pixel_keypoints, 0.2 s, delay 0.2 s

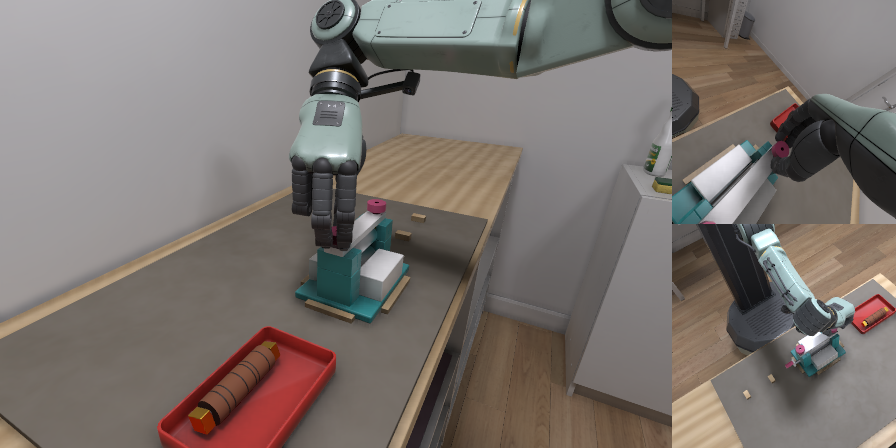R 2 7 491, -3 91 41, -16 40 -90, 26, tips 19 32 149, 31 77 150, 8 77 149, -13 48 80. Camera 334, 2 -91 -41

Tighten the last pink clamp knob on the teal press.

R504366499505501481497513518t501513497i499496499m500497499r500500496
